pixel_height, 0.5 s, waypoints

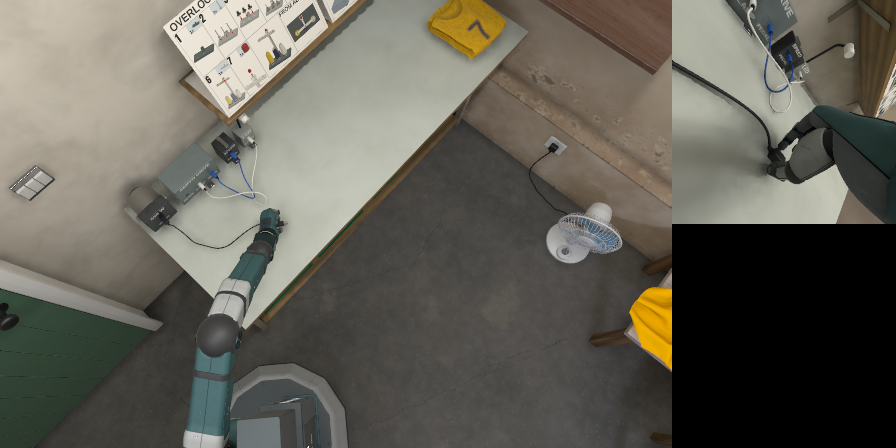R -220 1565 506, 28 94 19, -18 -15 97, 13, tips 14 27 125, 15 66 126, 7 44 75. Base. Camera 1583, -2 95 31, 100 2 0

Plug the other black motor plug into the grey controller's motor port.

R277223015500499500487t501511500i501491500m500500500 B500500500
